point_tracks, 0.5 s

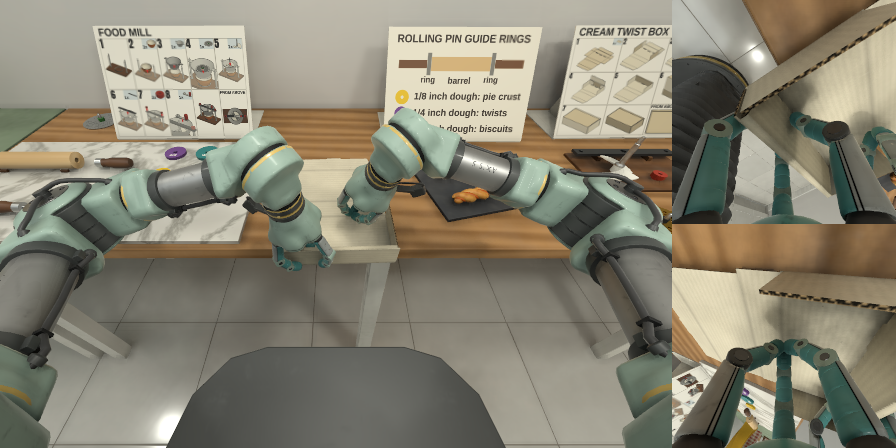R 38 -27 606, -24 35 90, -46 78 -43, 0, tips 0 -8 147, 7 4 148, -6 4 148. L -51 59 548, 16 56 81, -3 -82 57, 34, tips 0 16 149, 25 -18 149, -23 -17 148. Base. Head 0 46. Camera 464, 0 -68 -73
0: (373.3, 183.6, 0.498)
1: (354.8, 206.8, 0.611)
2: (350.7, 213.9, 0.602)
3: (0.000, -0.008, 0.147)
4: (0.007, 0.004, 0.148)
5: (-0.006, 0.004, 0.148)
10: (291.2, 217.7, 0.451)
11: (309.2, 241.4, 0.564)
12: (308.6, 266.1, 0.533)
13: (0.000, 0.016, 0.149)
14: (0.025, -0.018, 0.149)
15: (-0.023, -0.017, 0.148)
base: (0.000, 0.000, 0.000)
head: (-0.001, 0.800)

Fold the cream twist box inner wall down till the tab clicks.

0: (372.2, 194.6, 0.516)
1: (357.8, 208.9, 0.636)
2: (346.7, 228.6, 0.612)
3: (0.000, 0.019, 0.129)
4: (-0.025, -0.015, 0.119)
5: (0.026, -0.016, 0.118)
10: (290.9, 224.3, 0.441)
11: (309.0, 244.1, 0.555)
12: (308.6, 262.8, 0.536)
13: (0.000, 0.001, 0.142)
14: (0.018, -0.007, 0.146)
15: (-0.017, -0.008, 0.145)
head: (-0.002, 0.799)
